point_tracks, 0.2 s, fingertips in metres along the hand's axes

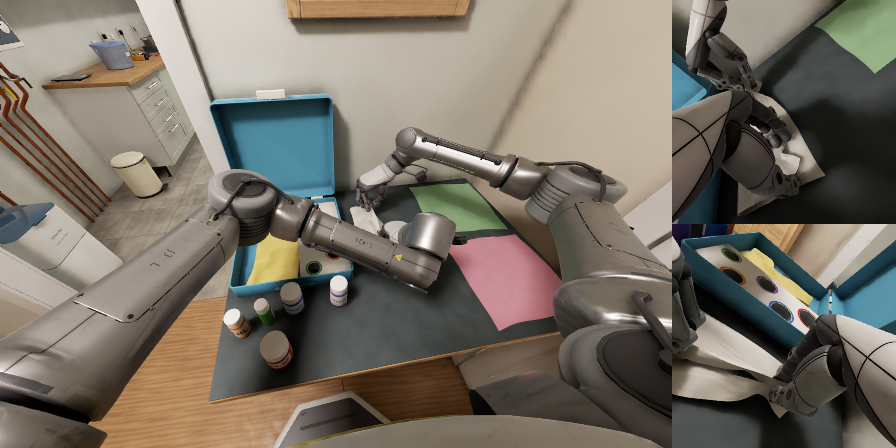R 104 -54 738, -5 70 71, -98 9 -15, 1, tips 16 32 135, 21 49 133, 6 50 135, -12 51 132. L 171 82 648, 0 69 73, 22 71 -67, 45, tips 14 -20 134, 25 -81 135, 7 -81 135, -12 -82 131. Base. Head -12 46. Camera 541, 0 -69 -72
0: (372.7, 175.8, 0.652)
1: (369.6, 206.4, 0.740)
2: (363.6, 206.9, 0.736)
3 thumb: (0.016, 0.032, 0.135)
4 index: (0.021, 0.049, 0.133)
5 middle: (0.006, 0.050, 0.135)
6 ring: (-0.012, 0.051, 0.132)
10: (403.1, 223.0, 0.560)
11: (398.6, 260.7, 0.626)
12: (389.7, 242.8, 0.669)
13 thumb: (0.014, -0.020, 0.134)
14 index: (0.025, -0.081, 0.135)
15 middle: (0.007, -0.081, 0.135)
16 ring: (-0.012, -0.082, 0.131)
base: (0.000, 0.000, 0.000)
head: (-0.202, 0.799)

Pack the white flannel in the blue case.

0: (372.7, 175.8, 0.652)
1: (369.5, 206.4, 0.740)
2: (363.7, 206.9, 0.737)
3 thumb: (0.019, 0.057, 0.126)
4 index: (0.022, 0.039, 0.129)
5 middle: (0.006, 0.044, 0.132)
10: (403.1, 223.7, 0.563)
11: (398.6, 261.2, 0.628)
12: (389.7, 243.4, 0.672)
13 thumb: (0.014, -0.021, 0.134)
16 ring: (-0.011, -0.082, 0.131)
